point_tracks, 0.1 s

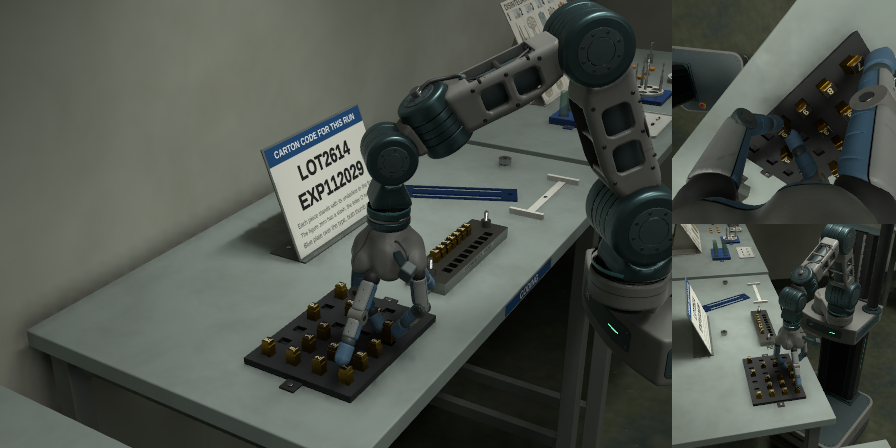R 76 144 1259, 2 91 42, -83 -21 51, 9, tips 0 -14 156, 120 0 141, 0 14 157, -119 0 142. Base. Camera 1604, -3 -91 -42
0: (387.7, 248.3, 1.209)
1: (396.3, 325.7, 1.252)
2: (378.8, 320.2, 1.267)
3: (0.000, -0.014, 0.156)
4: (0.120, 0.000, 0.141)
5: (0.000, 0.014, 0.157)
6: (-0.119, 0.000, 0.142)
base: (0.000, 0.000, 0.000)

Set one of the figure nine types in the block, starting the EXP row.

0: (388.6, 229.8, 1.199)
1: (394.5, 307.6, 1.244)
2: (382.4, 303.9, 1.254)
3: (0.000, 0.012, 0.138)
4: (0.113, 0.000, 0.147)
5: (0.000, -0.027, 0.124)
6: (-0.112, 0.000, 0.147)
